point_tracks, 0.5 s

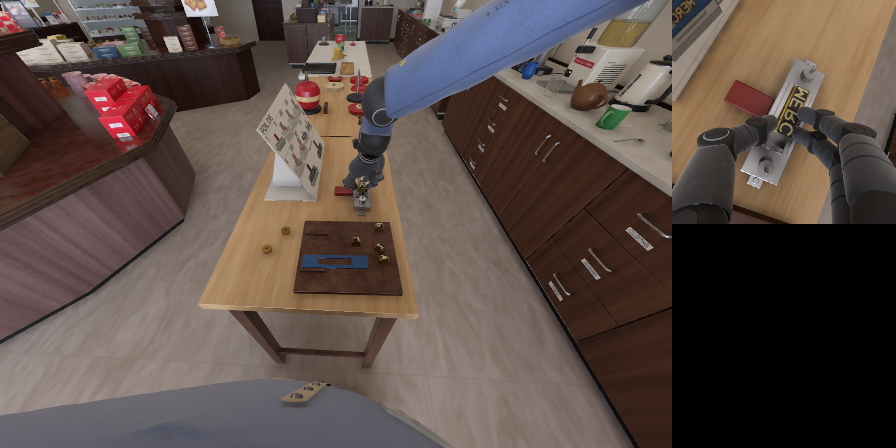R 89 -141 796, -2 27 96, 93 -34 11, 21, tips 0 -19 176, 15 26 178, -15 22 177. Camera 1369, 0 -68 -74
0: (365.0, 165.8, 0.681)
1: (354.7, 185.2, 0.794)
2: (365.4, 181.5, 0.799)
3: (0.000, -0.019, 0.176)
4: (0.015, 0.026, 0.178)
5: (-0.015, 0.022, 0.177)

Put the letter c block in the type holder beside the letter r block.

0: (363.8, 166.0, 0.682)
1: (356.4, 184.8, 0.796)
2: (363.2, 182.2, 0.799)
3: (0.000, -0.014, 0.175)
5: (-0.015, 0.014, 0.174)
